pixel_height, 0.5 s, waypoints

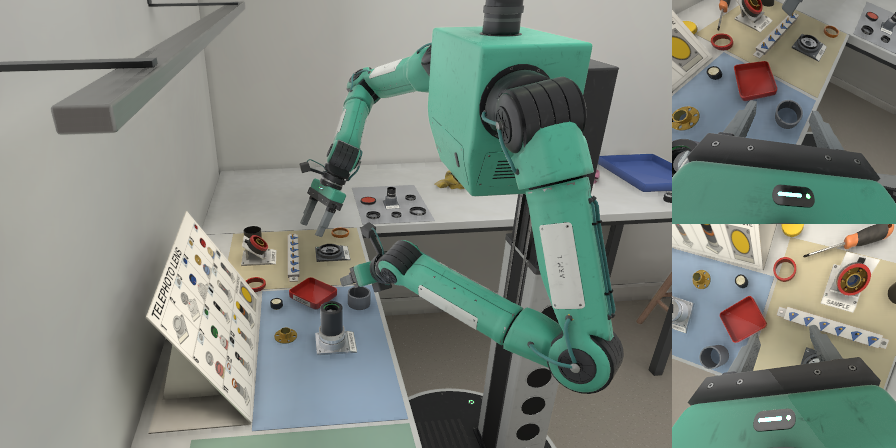R -73 632 1265, -42 87 -26, -52 0 85, 73. L 51 666 1059, -36 61 71, 90 1 45, 79. Base. Camera 776, -1 44 90, 100 1 0

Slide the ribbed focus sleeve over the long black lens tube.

R310223144500502502500 L362285066501511499500 B500500500
